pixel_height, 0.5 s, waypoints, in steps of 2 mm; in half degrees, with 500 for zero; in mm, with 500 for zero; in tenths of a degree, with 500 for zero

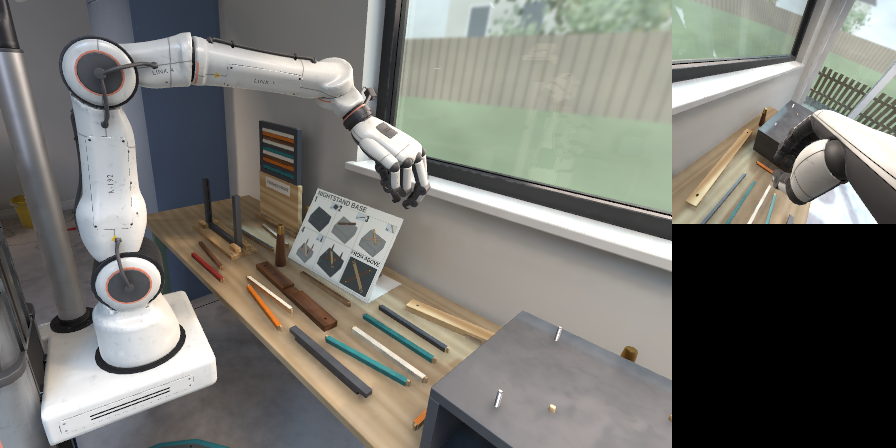R 165 258 810, 21 96 19, 79 -5 -61, 12, tips 23 51 174, 33 84 177, 9 85 176, -14 58 91, -30 56 82. Base. Camera 1461, 2 38 93, 100 -5 0

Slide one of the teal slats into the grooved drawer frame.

R406214575498435511514t499491503i501505501m500505502r500500503l500499503 B500500500
